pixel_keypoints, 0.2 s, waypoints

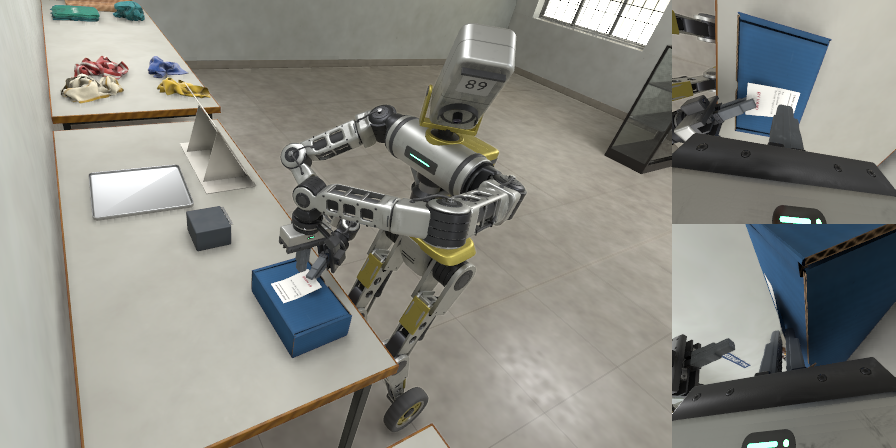R -67 144 1151, -49 63 -60, 8 71 70, 7. L -84 102 1028, -14 80 58, -84 22 -50, 0. Base. Camera 892, 14 -80 -58

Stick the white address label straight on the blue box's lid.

R497533499474570496475582501 L470502500460563498469558502 B500500500
